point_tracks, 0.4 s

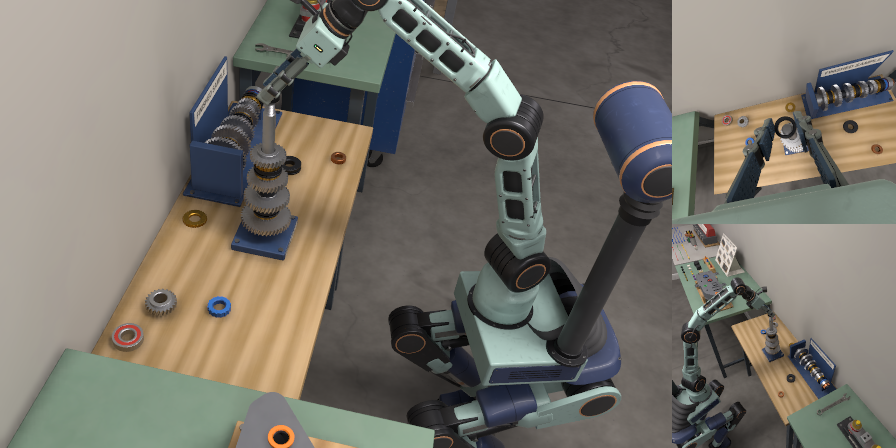R -121 -257 1357, -65 49 59, 17 -66 73, 35. Base. Camera 1136, 9 -73 -68
0: (310.9, 45.8, 1.287)
1: (267.2, 93.8, 1.337)
2: (274.0, 78.5, 1.377)
base: (0.000, 0.000, 0.000)

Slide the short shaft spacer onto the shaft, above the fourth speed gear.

0: (310.9, 50.8, 1.293)
1: (267.8, 97.2, 1.346)
2: (273.6, 84.0, 1.380)
